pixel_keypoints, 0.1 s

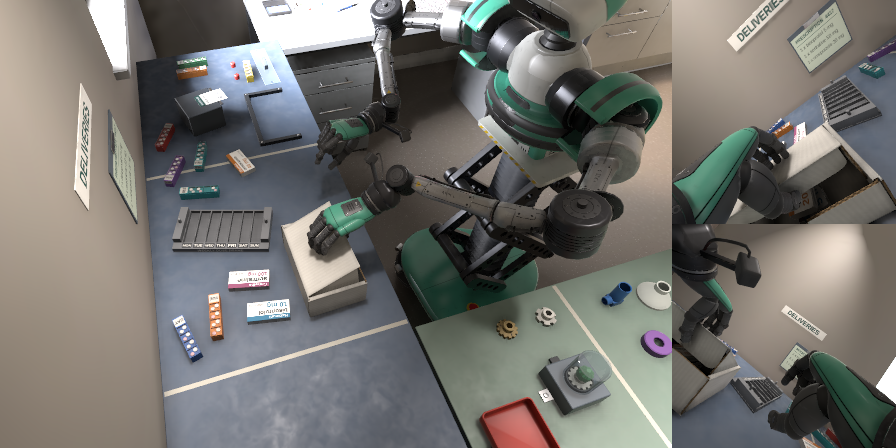R -26 -156 1135, -58 75 32, -59 -12 -80, 24, tips 15 20 125, 15 74 125, 7 44 74, -10 40 66, -22 40 59. L -20 36 1021, -30 68 67, 89 -6 45, 47, tips 15 -15 125, 21 -76 125, 4 -77 125, -13 -73 122, -28 -73 109. Base. Camera 922, 1 -63 -78

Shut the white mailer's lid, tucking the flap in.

R517349500493410497485405503t500500500i500500500m500500500l500500500 L507468501500522498480525505t500495500i500502500m500503500r501502499l500500500 B500500500
